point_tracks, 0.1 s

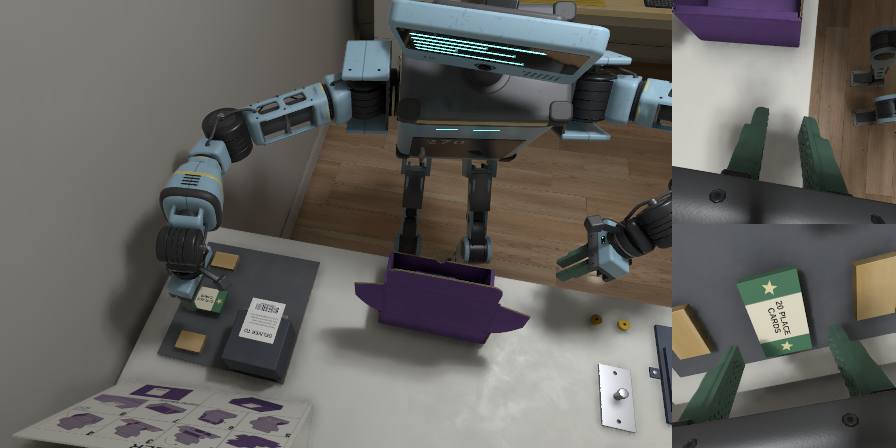R -306 146 1015, -10 52 85, -25 82 -52, 70. L 468 92 936, -47 46 75, 34 -70 63, 26. Base. Camera 1812, -7 -55 -83
0: (188.1, 265.2, 0.913)
1: (205.7, 271.2, 1.038)
2: (189.3, 307.1, 0.992)
10: (618.1, 242.9, 0.845)
11: (563.4, 259.3, 0.950)
12: (562.9, 276.4, 0.921)
base: (0.000, 0.000, 0.000)

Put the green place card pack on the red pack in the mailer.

0: (189.3, 266.8, 0.919)
1: (206.7, 272.6, 1.044)
2: (190.4, 308.4, 0.997)
